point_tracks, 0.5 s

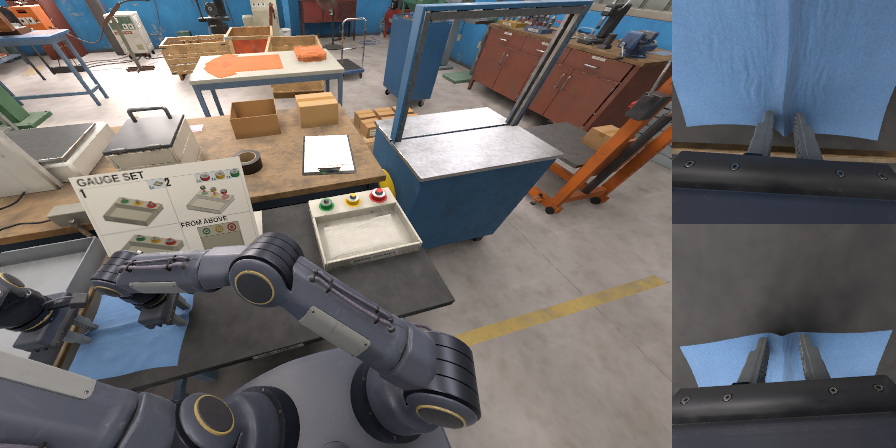R -407 240 602, -1 65 76, 21 74 -64, 33. L -626 276 571, -1 66 76, 22 74 -64, 21. Base. Camera 1426, 0 -65 -76
0: (154.9, 294.6, 0.511)
1: (184.0, 303.6, 0.619)
2: (179.6, 323.5, 0.585)
10: (40.2, 315.9, 0.480)
11: (82.6, 341.2, 0.557)
12: (90.5, 323.9, 0.584)
base: (0.000, 0.000, 0.000)

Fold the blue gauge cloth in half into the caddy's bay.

0: (156.1, 295.5, 0.514)
1: (184.5, 307.1, 0.617)
2: (181.5, 321.1, 0.593)
10: (41.5, 317.1, 0.482)
11: (84.0, 341.4, 0.561)
12: (91.3, 325.4, 0.585)
